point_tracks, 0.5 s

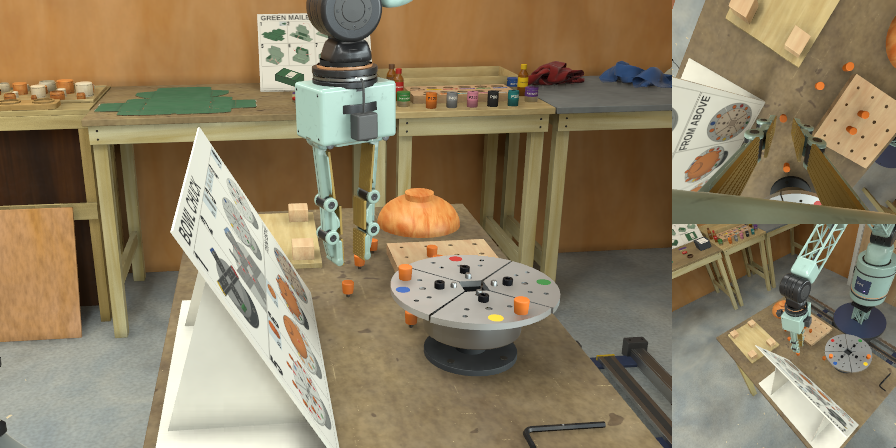R 18 30 1168, 3 94 34, 88 -18 45, 32. Base. Camera 507, -1 -94 -34
0: (345.7, 164.7, 1.127)
1: (331.9, 246.7, 1.156)
2: (362.6, 239.9, 1.180)
base: (0.000, 0.000, 0.000)

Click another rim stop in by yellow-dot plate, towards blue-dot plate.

0: (346.2, 183.1, 1.136)
1: (331.3, 263.8, 1.165)
2: (361.7, 257.0, 1.189)
